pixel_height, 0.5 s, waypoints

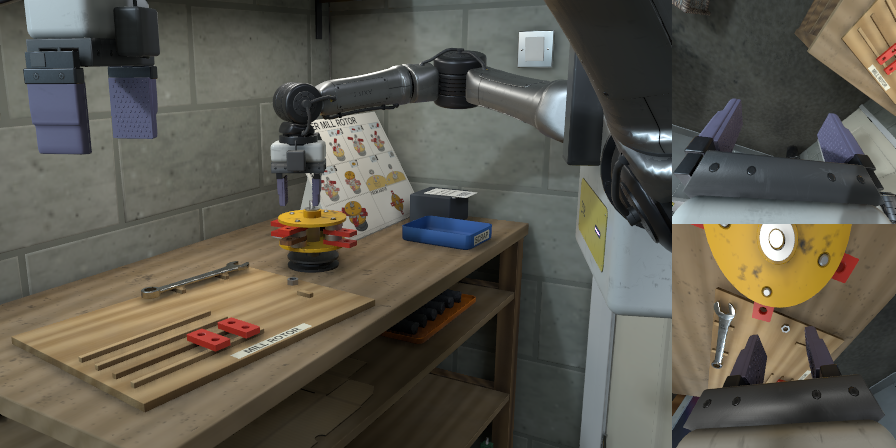R -69 247 1245, 0 100 0, 100 0 -8, 49. L -188 53 553, 0 100 0, 21 0 98, 94. Base. Camera 404, 0 23 97, 100 1 0

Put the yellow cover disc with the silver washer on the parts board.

R310185163500513500500 L101129352 B500500500
